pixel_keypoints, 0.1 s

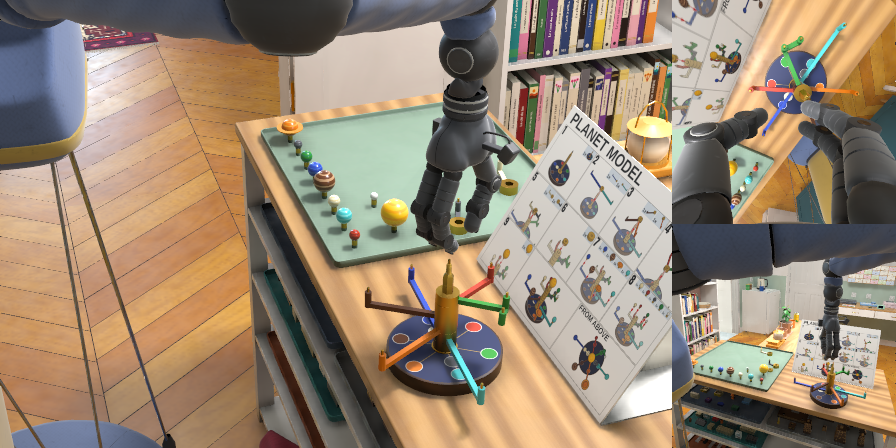R 171 6 1576, 0 87 50, -71 35 -61, 42, tips 0 -33 176, 15 32 178, -15 31 178. Base. Camera 1047, -1 -85 -53

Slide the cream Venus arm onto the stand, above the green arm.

R634366528643467528614490527t500500500i500500500m500500500 B500500500
